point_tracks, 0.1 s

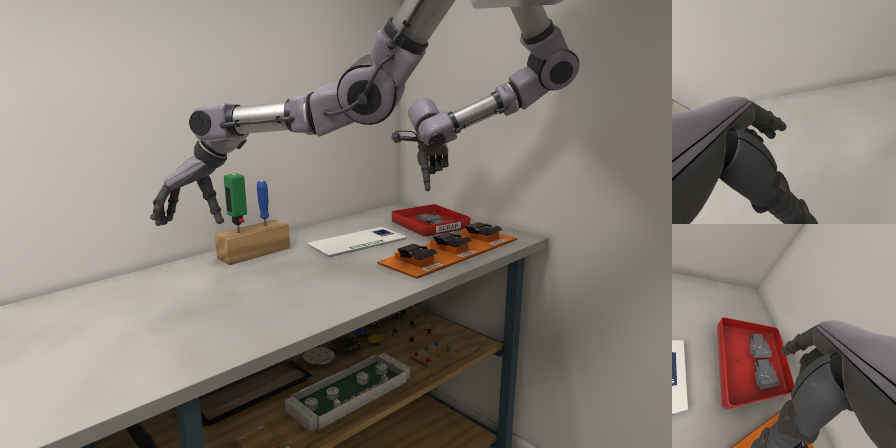R 263 -118 1519, 14 95 28, 26 -31 92, 71, tips 15 -12 123, 26 105 125, 5 43 74, -11 40 66, -27 38 59. L -299 -13 1123, 3 96 29, 98 2 -19, 96, tips 15 12 123, 26 -105 124, 5 -106 125, -16 -106 122, -40 -102 103. Base. Camera 1298, -3 -96 -29
0: (424.7, 138.7, 1.485)
1: (427.0, 185.0, 1.477)
2: (430.1, 177.4, 1.560)
3: (0.015, -0.012, 0.123)
4: (0.026, 0.105, 0.125)
5: (0.005, 0.043, 0.074)
6: (-0.011, 0.040, 0.066)
7: (-0.027, 0.038, 0.059)
10: (184.8, 159.6, 1.088)
11: (217.6, 217.4, 1.112)
12: (165.7, 216.2, 1.134)
13: (0.015, 0.012, 0.123)
14: (0.026, -0.105, 0.124)
15: (0.005, -0.106, 0.125)
16: (-0.016, -0.106, 0.122)
17: (-0.040, -0.102, 0.103)
base: (0.000, 0.000, 0.000)

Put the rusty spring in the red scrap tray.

done
